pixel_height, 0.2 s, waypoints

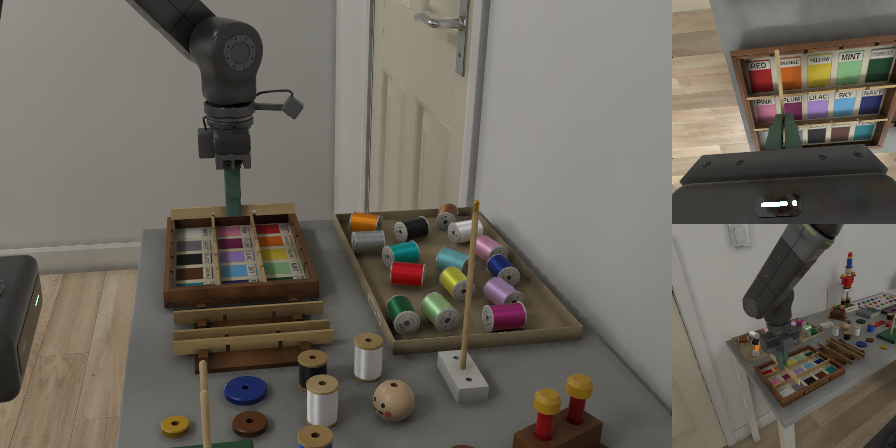R -142 410 1067, 0 100 -1, 17 -1 -99, 3. Base. Camera 471, 0 38 93, 100 -1 0

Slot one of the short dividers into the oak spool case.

R232211050501500500497 B500500500
